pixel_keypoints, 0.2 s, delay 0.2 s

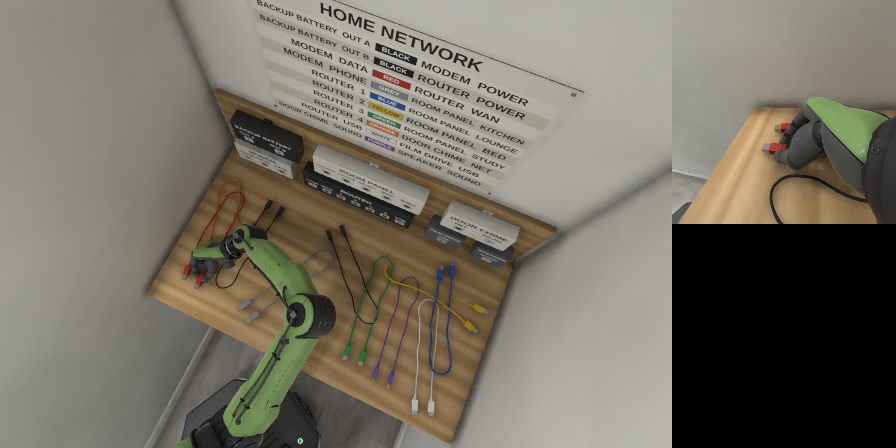R -377 148 1268, -31 78 55, -88 -46 15, 2, tips 15 35 124, 16 60 125, 6 44 66, -10 42 57. Base. Camera 2063, -1 -31 -95

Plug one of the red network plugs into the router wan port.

R371519471365570474362566473t502514496i502486496m500500497r500501498 B500500500
